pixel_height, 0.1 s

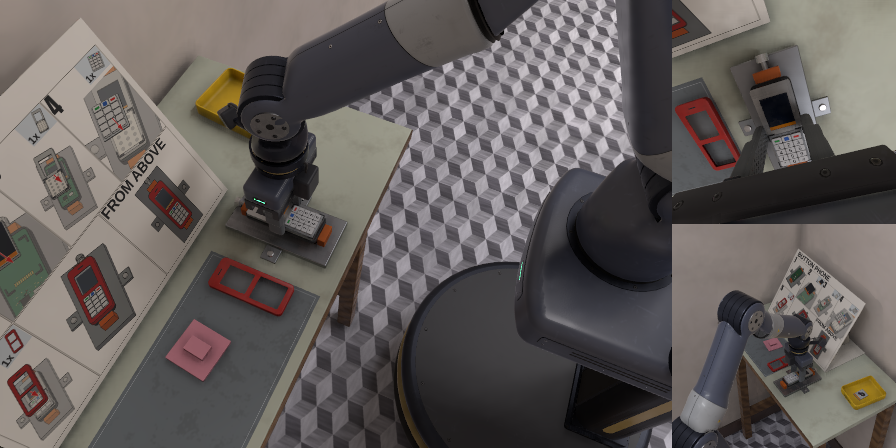R -53 656 404, 0 100 0, 40 0 91, 41. Base. Camera 698, 2 86 51, 100 -3 0

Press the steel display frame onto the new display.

R284210043500500500489 B500500500
